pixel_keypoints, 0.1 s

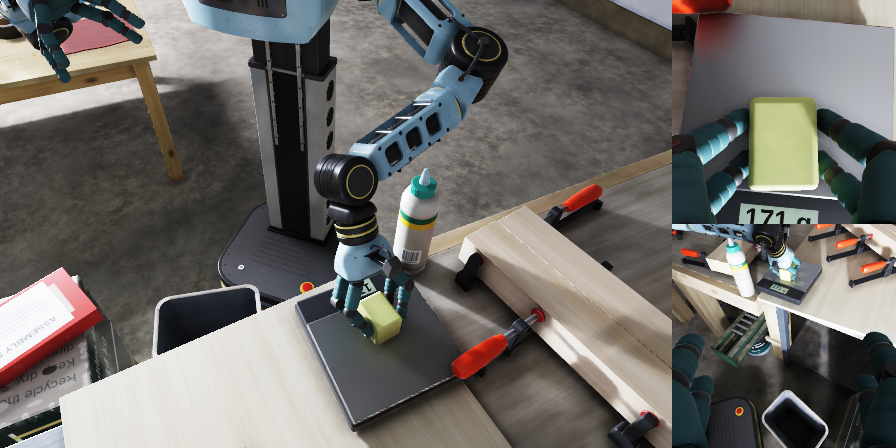R -354 -265 685, 69 71 12, -57 64 -52, 112, tips 19 -66 131, 19 66 131, -19 66 131, -19 -66 131. L 63 139 698, 23 90 36, -87 36 -35, 42, tips 19 28 132, 19 -30 131, -19 -30 131, -19 29 131. Camera 1511, 2 -67 -74

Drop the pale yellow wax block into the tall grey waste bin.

R203145500299208500226265500 L524529499528643503553624495t500487496i500521494m500520494r500480494
